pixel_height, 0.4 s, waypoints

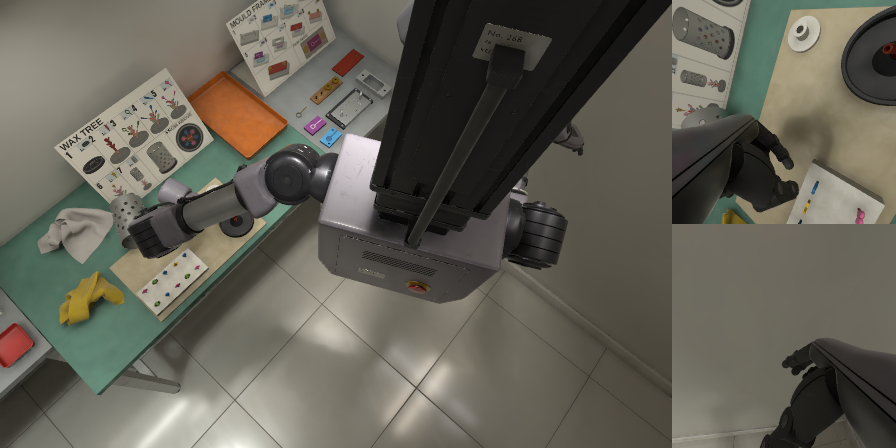R 719 1159 767, 3 100 6, 95 -4 32, 96, tips 15 -12 123, 26 105 124, 5 106 125, -16 106 122, -40 102 103. L -447 1349 516, -4 75 -66, 43 -58 -69, 5, tips 15 -32 125, 22 -61 126, 5 -43 74, -11 -40 66, -27 -38 59. Base. Camera 1432, 4 92 39, 100 -4 0

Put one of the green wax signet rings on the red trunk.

R552145273 L164253083509479546501t500500500i500500500m500500500r500500500l500500500
